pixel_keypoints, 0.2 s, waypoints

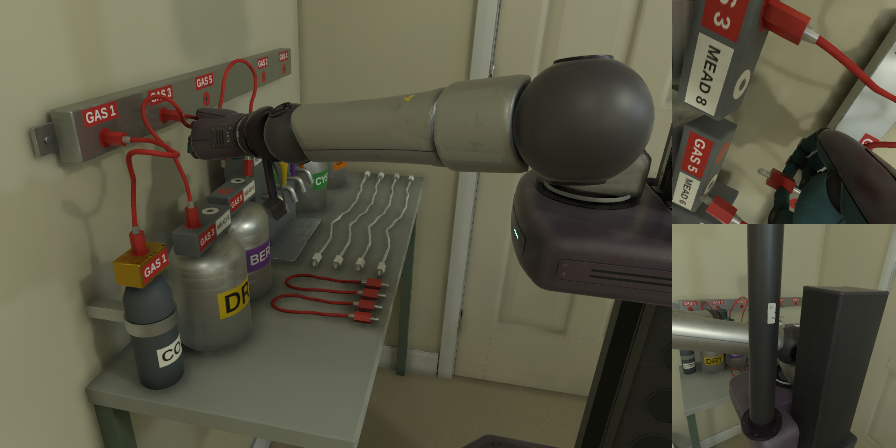R -190 -131 832, -12 -17 98, -99 4 -11, 3, tips 18 34 106, 18 58 108, 7 45 62, -10 42 54, -22 42 51. Base. Camera 508, 0 -91 -41

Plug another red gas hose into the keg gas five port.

R373408525391405522380405523t503522486i505478486m500500500r500501501l501500499 B500500500
